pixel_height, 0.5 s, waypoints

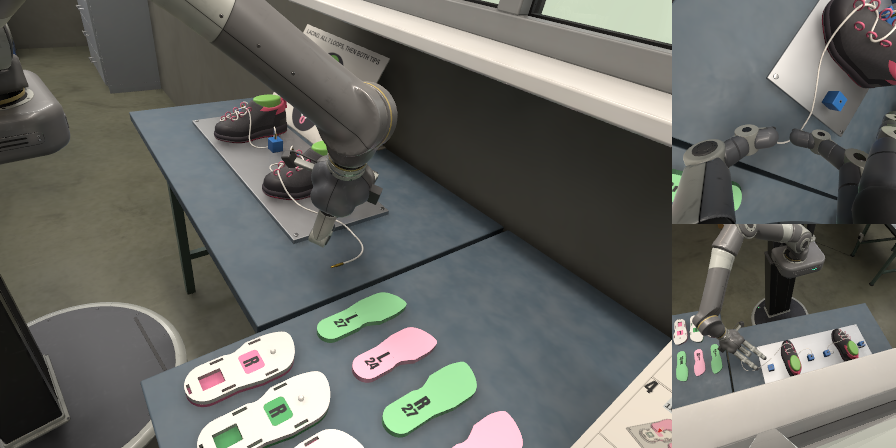R 33 447 632, -4 90 44, 38 -39 84, 13, tips 0 -19 158, 30 124 157, 0 17 160, -30 125 157. Base. Camera 532, 5 58 81, 100 -9 0

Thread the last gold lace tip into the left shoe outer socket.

R342255022464462513501t500500500i500500500m500500500r500499501 B500500500
